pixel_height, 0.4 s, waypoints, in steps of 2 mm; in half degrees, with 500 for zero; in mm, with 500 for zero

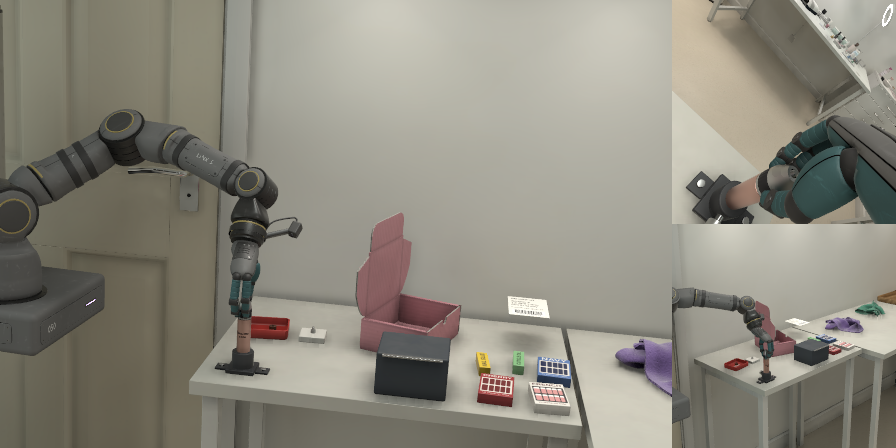R -123 557 1627, 1 100 1, -17 1 -98, 16, tips 11 25 104, 19 54 105, 3 52 105. Camera 1428, 1 24 97, 100 -6 0

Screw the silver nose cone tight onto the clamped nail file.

R245308435499539501485t506515496i499491497m500497499
